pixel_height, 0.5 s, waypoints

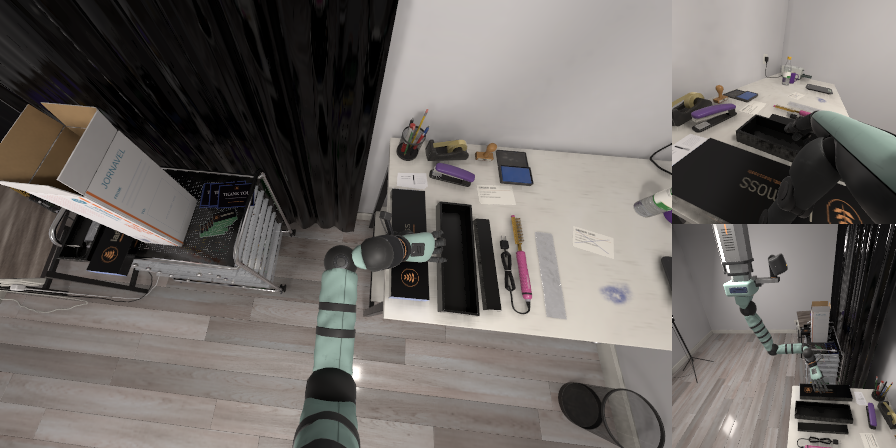R 230 708 240, 15 88 45, 99 -12 -9, 96, tips 16 -23 119, 27 115 120, 5 115 124, -17 115 119, -44 122 85. Base. Camera 819, 0 93 36, 100 0 0

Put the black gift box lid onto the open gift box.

R413236095499498499500t500500500i501502499m500500501r500500500l499501499 B500499500
